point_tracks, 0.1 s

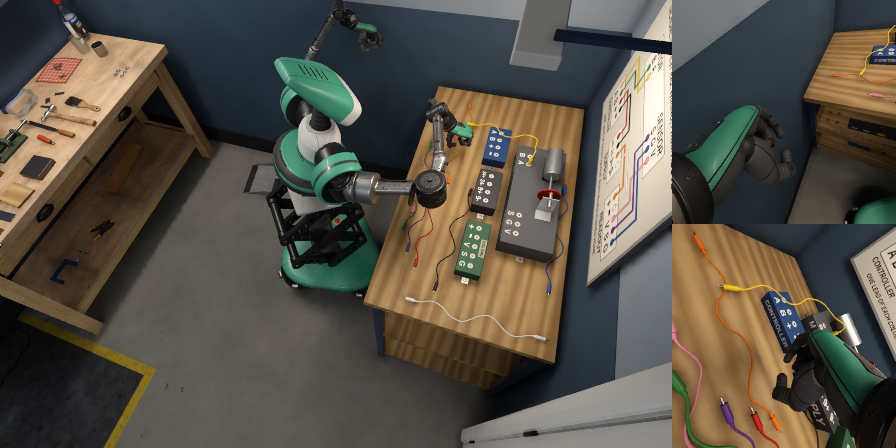R 480 -303 1570, 13 63 76, 97 -23 2, 9, tips 17 30 107, 18 64 108, 7 43 75, -10 40 66, -21 39 59. L 154 -734 1709, 22 74 64, -91 39 -14, 9, tips 17 -30 106, 18 -64 108, 6 -43 74, -10 -40 66, -22 -39 60. Base. Camera 1347, -11 -49 -86
0: (461.1, 120.0, 1.478)
1: (454.2, 146.2, 1.570)
2: (461.3, 144.5, 1.570)
3: (0.017, 0.030, 0.107)
4: (0.018, 0.064, 0.108)
5: (0.007, 0.043, 0.075)
6: (-0.010, 0.040, 0.066)
7: (-0.021, 0.039, 0.059)
10: (366.4, 20.7, 1.632)
11: (368.2, 51.7, 1.707)
12: (374.3, 49.5, 1.711)
13: (0.017, -0.030, 0.106)
14: (0.018, -0.064, 0.108)
15: (0.006, -0.043, 0.074)
16: (-0.010, -0.040, 0.066)
17: (-0.022, -0.039, 0.060)
base: (0.000, 0.000, 0.000)

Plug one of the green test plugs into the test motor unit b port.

0: (455.2, 123.0, 1.482)
1: (446.5, 145.9, 1.584)
2: (453.8, 144.8, 1.584)
3: (0.017, 0.029, 0.107)
6: (-0.010, 0.040, 0.065)
10: (366.4, 20.7, 1.632)
11: (368.1, 51.7, 1.707)
12: (374.3, 49.4, 1.711)
15: (0.006, -0.043, 0.075)
17: (-0.021, -0.039, 0.060)
